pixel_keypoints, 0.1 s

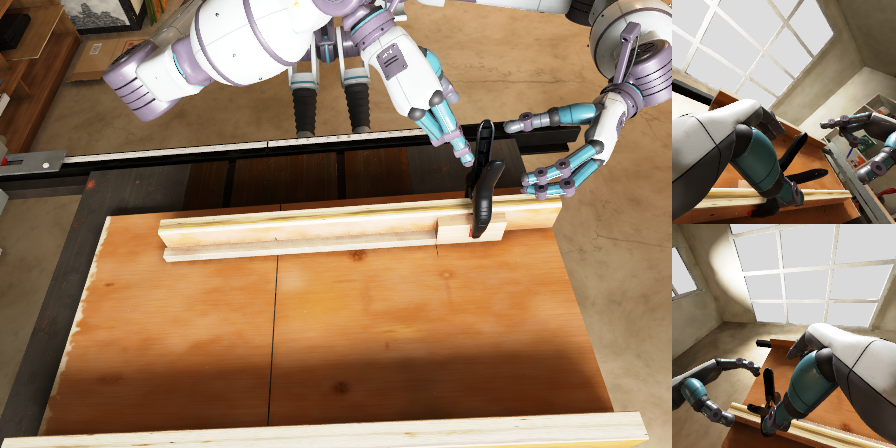R 179 -149 702, 67 41 62, 2 82 -57, 74, tips 22 -6 154, 21 122 155, 8 54 93. L 303 -116 760, -93 22 29, -1 -82 57, 100, tips 21 2 153, 30 -118 154, 6 -118 154. Camera 814, -9 -57 -82

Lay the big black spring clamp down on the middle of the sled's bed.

R587281513629320506639382510t500500500i501500500m500500500 L760372515672359500689437505t500499499i500500500m500501500
